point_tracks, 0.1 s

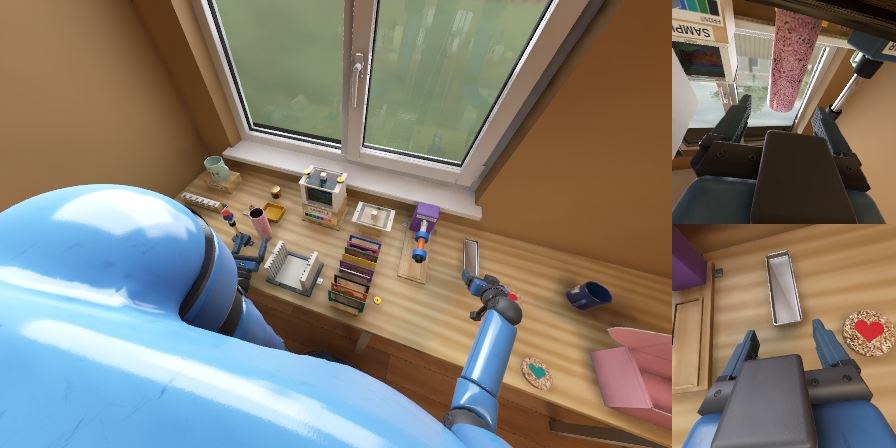R 516 197 817, 27 -17 95, 93 28 -22, 78. L -326 59 879, 13 -90 42, -99 -10 9, 88. Base. Camera 842, 0 -61 -79
0: (489.0, 292.4, 0.704)
1: (462.4, 272.6, 0.828)
2: (491.0, 281.6, 0.807)
10: (242.8, 268.2, 0.829)
11: (238.8, 236.7, 0.884)
12: (265.3, 239.7, 0.874)
base: (0.000, 0.000, 0.000)

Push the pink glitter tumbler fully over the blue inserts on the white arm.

0: (489.0, 292.4, 0.704)
1: (462.4, 272.6, 0.828)
2: (491.0, 281.5, 0.807)
10: (244.5, 261.7, 0.839)
11: (240.5, 230.9, 0.893)
12: (266.7, 233.9, 0.884)
